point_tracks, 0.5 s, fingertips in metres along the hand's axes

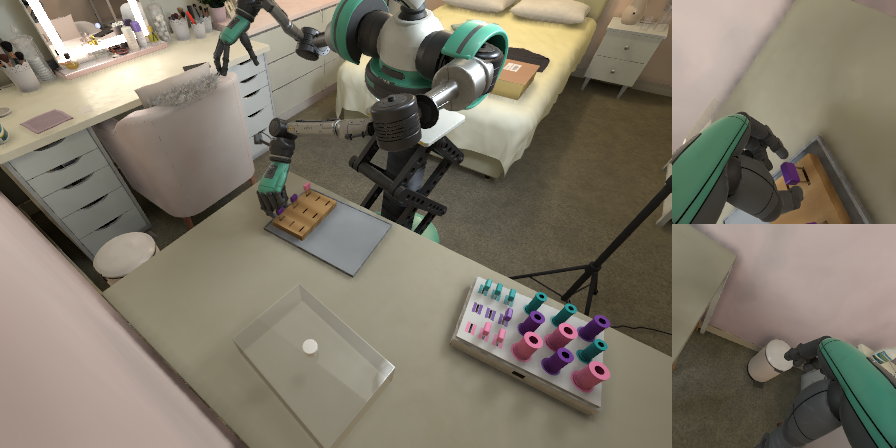R -309 -507 1053, 2 69 73, -78 47 -42, 96, tips 15 -12 123, 21 106 124, 4 106 125, -13 107 122, -28 104 102. L -165 -43 941, 22 76 61, 56 -61 56, 21, tips 15 -22 124, 15 -72 125, 6 -44 74, -10 -40 66, -21 -39 60. Base. Camera 719, -2 -69 -73
0: (229.6, 23.7, 0.966)
1: (254.8, 61.1, 1.077)
2: (222.4, 70.6, 1.028)
3 thumb: (0.015, -0.012, 0.123)
4 index: (0.021, 0.106, 0.124)
5 middle: (0.004, 0.106, 0.125)
6 ring: (-0.013, 0.107, 0.122)
7 little: (-0.028, 0.104, 0.102)
10: (262.7, 172.4, 0.868)
11: (282.3, 203.9, 0.953)
12: (272.8, 212.3, 0.929)
13 thumb: (0.015, -0.022, 0.124)
14 index: (0.015, -0.072, 0.125)
15 middle: (0.006, -0.044, 0.074)
16 ring: (-0.010, -0.040, 0.066)
17 little: (-0.021, -0.039, 0.060)
base: (0.000, 0.000, 0.000)

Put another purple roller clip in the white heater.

10: (262.8, 172.4, 0.868)
11: (281.3, 204.8, 0.950)
12: (273.9, 211.4, 0.932)
13 thumb: (0.015, -0.027, 0.124)
14 index: (0.016, -0.065, 0.125)
